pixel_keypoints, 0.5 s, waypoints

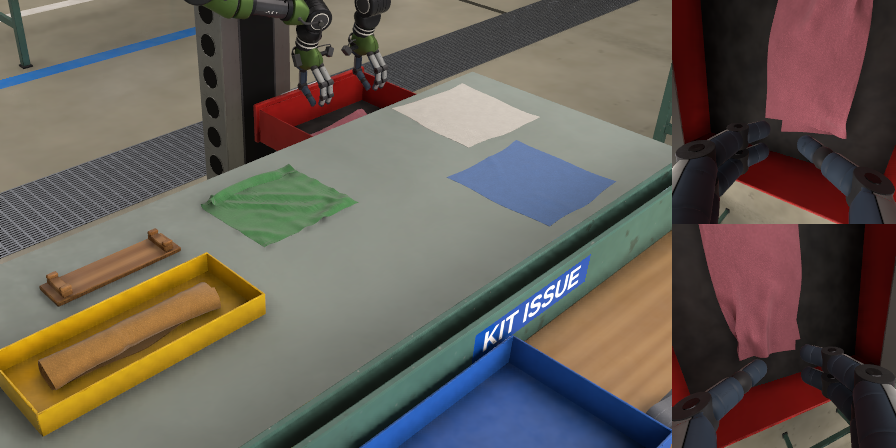R -48 -334 2226, 24 93 28, 65 6 -76, 31, tips 0 -25 146, 12 23 146, -12 23 147. L 102 -395 2338, 22 93 30, -65 -9 75, 25, tips 0 21 145, 12 -21 146, -12 -21 146. Base. Camera 1724, 2 -84 -54

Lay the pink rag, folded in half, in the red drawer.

R470248500474314501488313498i500500500m500500500 L546260493544321497552323503t500489497i500509499m500510498 B500500500
